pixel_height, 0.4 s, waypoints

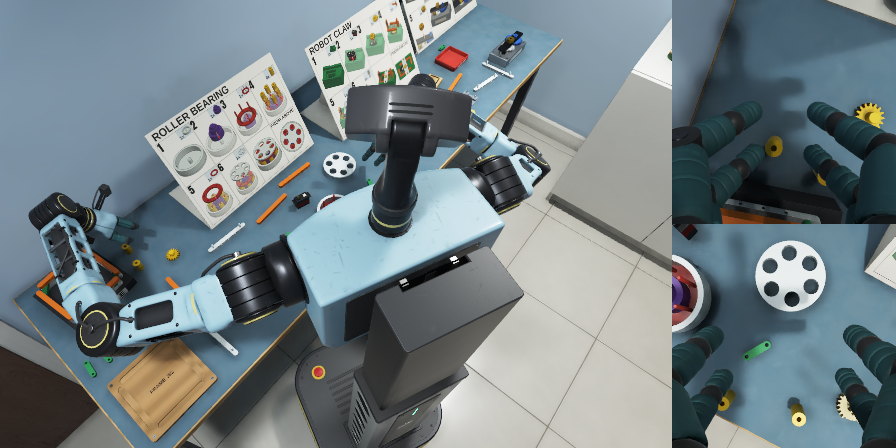R 108 900 843, -40 91 9, 21 0 98, 84, tips 19 -50 131, 19 50 131, -19 49 131, -19 -49 131. L -536 941 594, 17 90 40, 93 -1 -37, 31, tips 19 24 131, 19 -23 131, -19 -23 131, -19 24 131. Base. Camera 1030, 0 84 54, 100 0 0

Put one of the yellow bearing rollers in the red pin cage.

R374145129500500500499t500500500i500500500m500501500r500500500 L126239039499499501501t500500500i500500500m500500500r500500500 B500500500
